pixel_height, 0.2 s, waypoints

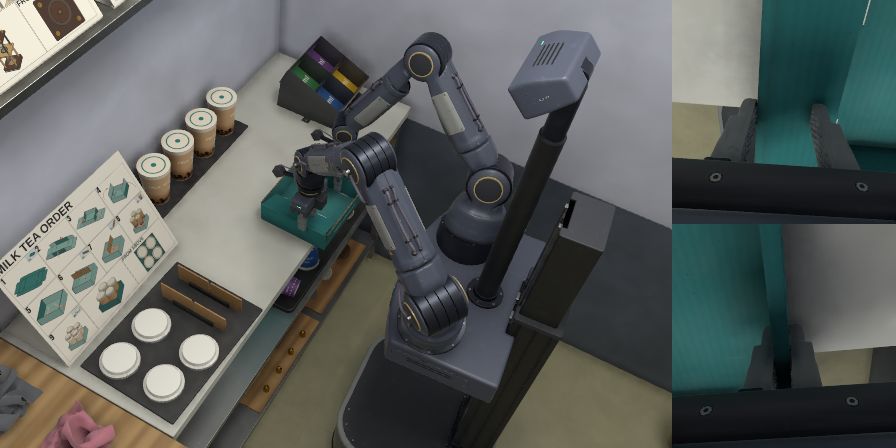R 144 1537 1403, 1 100 1, 48 -1 88, 9. L 55 1496 1236, 0 100 0, 47 0 88, 43. Base. Camera 1564, 7 77 63, 100 -9 0

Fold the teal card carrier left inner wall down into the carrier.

R338185023500500500491 L305220066499500500499 B500500500
